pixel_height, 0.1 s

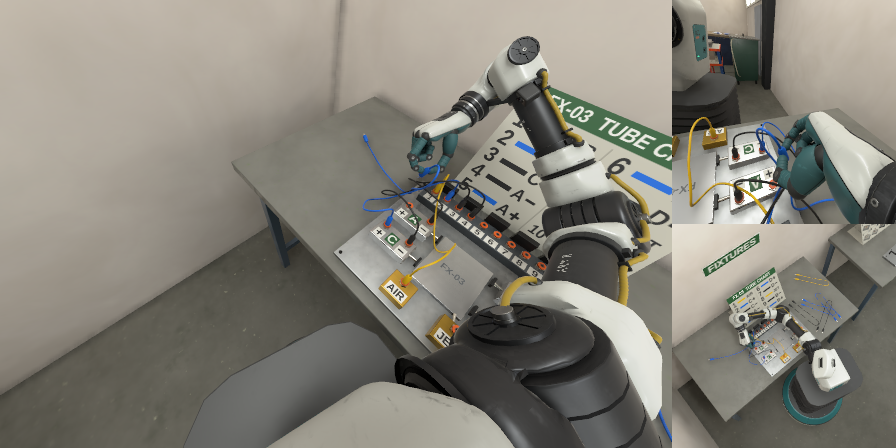R 218 342 363, -12 84 -53, -98 -17 -6, 2, tips 18 34 107, 19 57 109, 7 45 63, -11 43 55, -22 42 51. Base. Head -27 48. Camera 487, 6 84 55, 100 -7 0

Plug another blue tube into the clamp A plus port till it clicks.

R420182129475516494498t501508496i501492495m500500500r500500500l501500501 B500500500
